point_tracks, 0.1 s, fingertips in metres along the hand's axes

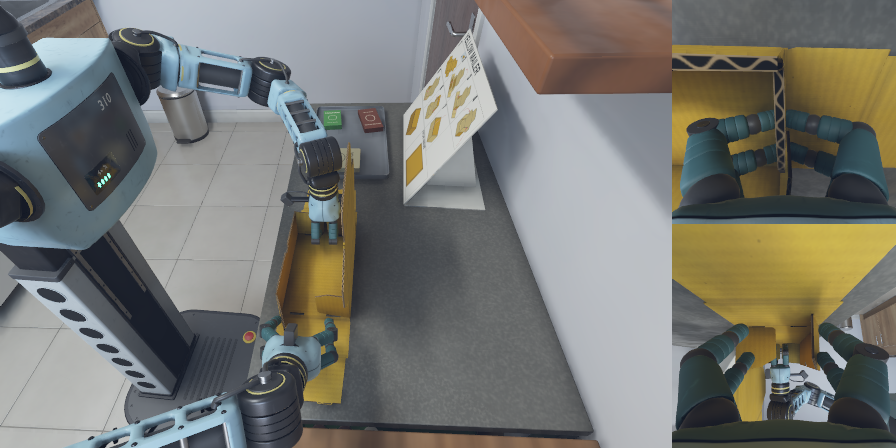R -56 187 640, 8 -11 99, -100 -3 8, 72, tips 19 -44 131, 19 44 131, -19 46 131, -19 -43 132. L -19 27 859, 5 70 72, 7 -72 69, 0, tips 18 6 107, 19 -7 107, -19 -4 105, -19 8 105. Base. Camera 1494, -4 -69 -72
0: (287.8, 366.4, 0.521)
1: (328.8, 333.5, 0.636)
2: (275.8, 330.6, 0.643)
3 thumb: (0.019, -0.044, 0.131)
4 index: (0.019, 0.044, 0.131)
5 middle: (-0.019, 0.046, 0.131)
6 ring: (-0.019, -0.043, 0.132)
10: (323.2, 195.7, 0.773)
11: (327.2, 231.5, 0.866)
12: (326.4, 238.0, 0.852)
13 thumb: (0.018, 0.006, 0.107)
14 index: (0.019, -0.007, 0.107)
15 middle: (-0.019, -0.004, 0.105)
16 ring: (-0.019, 0.008, 0.105)
base: (0.000, 0.000, 0.000)

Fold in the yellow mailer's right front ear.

0: (298.6, 348.0, 0.540)
1: (336.9, 319.6, 0.655)
2: (285.1, 316.7, 0.662)
5 middle: (-0.019, 0.044, 0.131)
6 ring: (-0.019, -0.044, 0.132)
10: (323.5, 198.3, 0.778)
11: (327.1, 233.6, 0.871)
12: (326.3, 240.0, 0.858)
13 thumb: (0.018, -0.003, 0.101)
14 index: (0.019, 0.006, 0.097)
15 middle: (-0.019, 0.005, 0.098)
16 ring: (-0.019, -0.004, 0.098)
